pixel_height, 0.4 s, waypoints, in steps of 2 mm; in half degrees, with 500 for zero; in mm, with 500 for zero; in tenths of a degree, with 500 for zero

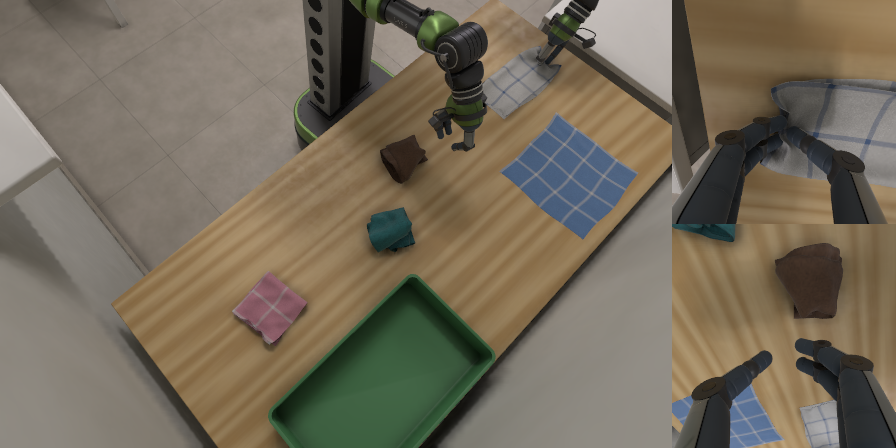R 275 842 509, 0 100 0, -50 0 87, 25, tips 0 -21 145, 12 20 147, -12 20 146. L 608 953 841, 3 100 2, -74 3 -67, 1, tips 0 12 145, 12 -6 147, -12 -7 147. Base. Camera 1750, 1 94 33, 100 -1 0

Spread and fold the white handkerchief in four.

R450138454500499501501t500499501i500501500m500501500 L543058397501500500499t500493497i500509496m500510496 B500500500
